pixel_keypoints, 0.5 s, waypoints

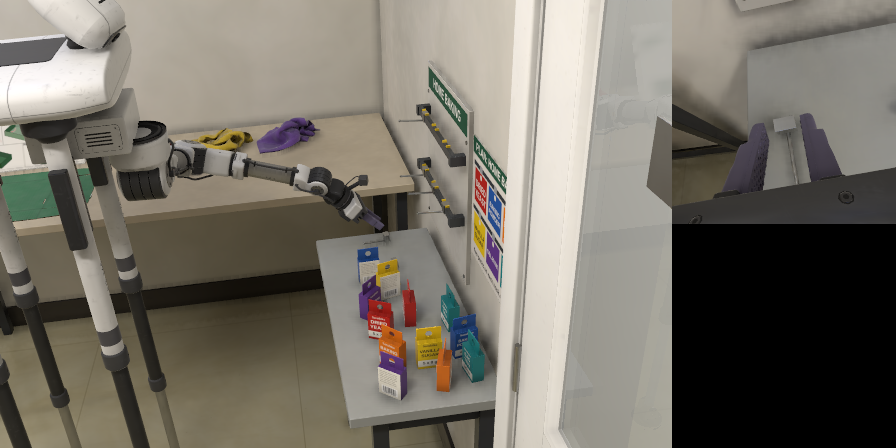R 120 -5 2110, 75 50 43, 19 46 -87, 30. Base. Camera 1093, -7 -87 -48

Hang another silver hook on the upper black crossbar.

R509489513537513513541525513
